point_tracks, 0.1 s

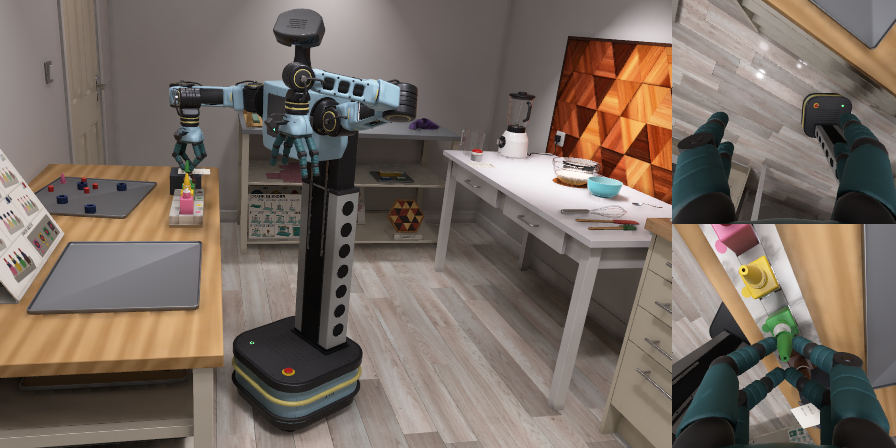R -485 -195 1922, -7 94 33, -97 -15 20, 12, tips 18 -13 131, 19 15 131, -19 7 128, -19 -6 128. L -107 -148 1471, -7 94 34, -65 -30 70, 112, tips 19 66 131, 19 -66 131, -19 -66 131, -19 66 131. Base. Camera 1482, 7 -94 -33
0: (188.8, 128.6, 1.882)
1: (193.7, 165.1, 1.918)
2: (184.8, 163.9, 1.925)
3: (0.018, -0.013, 0.131)
4: (0.019, 0.015, 0.131)
5: (-0.019, 0.007, 0.128)
6: (-0.019, -0.006, 0.128)
10: (295.4, 117.7, 1.431)
11: (278.0, 159.1, 1.517)
12: (309.2, 170.9, 1.425)
13: (0.019, 0.066, 0.131)
14: (0.019, -0.066, 0.131)
15: (-0.019, -0.066, 0.131)
16: (-0.019, 0.066, 0.131)
base: (0.000, 0.000, 0.000)

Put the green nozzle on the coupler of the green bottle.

0: (189.3, 130.5, 1.884)
1: (192.5, 166.7, 1.922)
2: (187.0, 165.9, 1.926)
3: (0.018, -0.005, 0.128)
4: (0.019, 0.001, 0.126)
5: (-0.019, 0.004, 0.127)
6: (-0.019, -0.002, 0.126)
10: (295.4, 117.6, 1.431)
11: (278.0, 159.1, 1.517)
12: (309.2, 170.9, 1.425)
